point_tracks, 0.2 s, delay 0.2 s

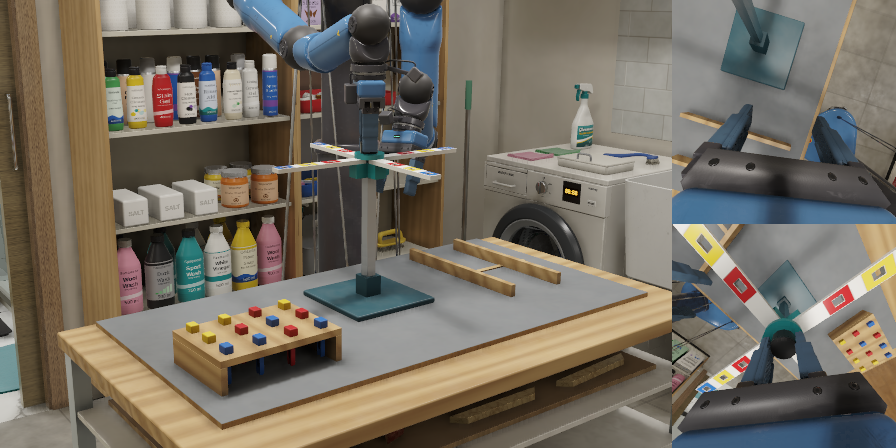R 62 -154 1704, 0 97 25, 10 25 -96, 33. L 125 -78 1915, -22 97 -8, -67 -10 73, 84. Base. Camera 612, 0 -97 -26
0: (368.1, 79.6, 1.674)
1: (365.7, 140.6, 1.730)
2: (369.3, 145.1, 1.679)
10: (404.9, 133.2, 1.924)
11: (375.7, 185.4, 1.954)
12: (410.8, 188.6, 1.877)
base: (0.000, 0.000, 0.000)

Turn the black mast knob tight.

0: (368.2, 79.9, 1.674)
1: (368.7, 141.3, 1.724)
2: (366.3, 144.8, 1.685)
10: (404.9, 133.1, 1.925)
11: (375.8, 185.3, 1.954)
12: (410.8, 188.6, 1.877)
